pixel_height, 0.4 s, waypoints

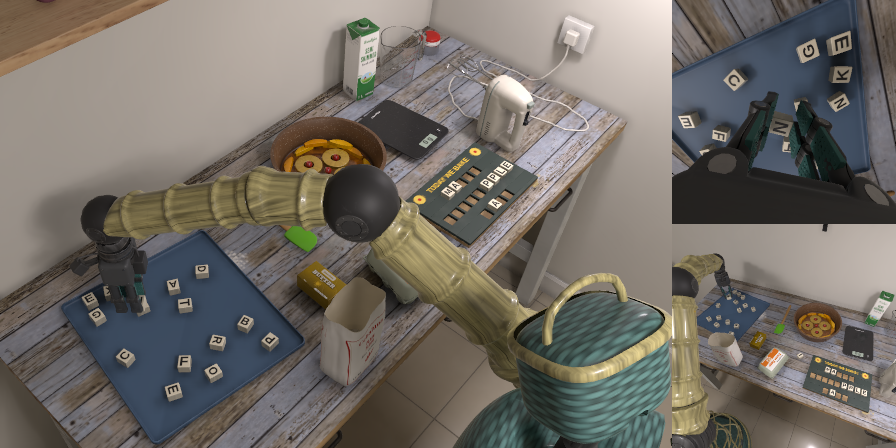R -371 1119 808, -1 100 -1, -5 1 100, 27. Base. Camera 1217, 3 74 68, 100 -4 0

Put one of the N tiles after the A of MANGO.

R197268101499543499473 B500500500
